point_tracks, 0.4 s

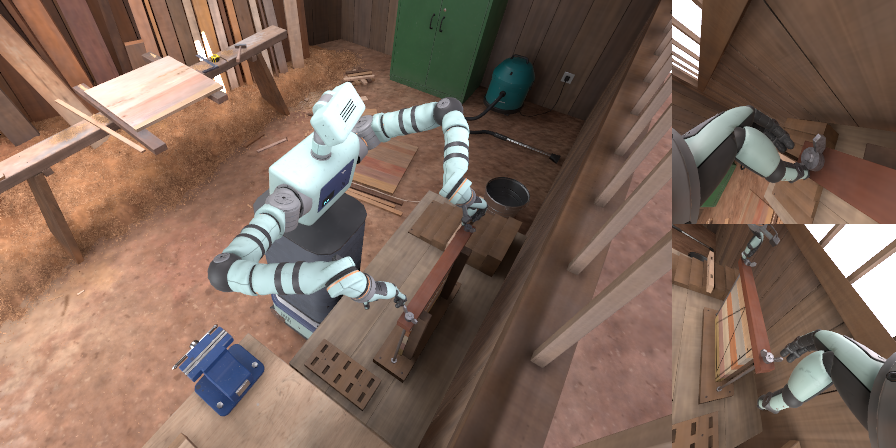R 114 197 914, 5 63 78, 99 -13 4, 61, tips 12 2 104, 18 76 106, 4 77 105. L 438 -14 1184, 5 62 79, -93 32 -19, 25, tips 14 -8 105, 17 -43 100, 3 -49 102. Base. Camera 1286, 0 -64 -77
0: (383.5, 278.0, 0.821)
1: (364.9, 305.0, 0.912)
2: (397.3, 300.4, 0.916)
3: (0.012, 0.002, 0.104)
4: (0.018, 0.076, 0.106)
5: (0.004, 0.077, 0.105)
10: (481.2, 193.1, 1.090)
11: (465.4, 220.8, 1.180)
12: (477.5, 216.3, 1.189)
13: (0.014, -0.008, 0.105)
14: (0.017, -0.043, 0.100)
15: (0.003, -0.049, 0.102)
base: (0.000, 0.000, 0.000)

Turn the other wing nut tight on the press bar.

0: (385.0, 277.5, 0.821)
1: (366.1, 304.6, 0.913)
2: (398.5, 300.0, 0.916)
3: (0.013, 0.002, 0.104)
10: (482.1, 192.3, 1.089)
11: (463.0, 221.2, 1.177)
12: (481.1, 214.4, 1.190)
13: (0.012, -0.010, 0.104)
14: (0.018, -0.075, 0.105)
15: (0.003, -0.075, 0.105)
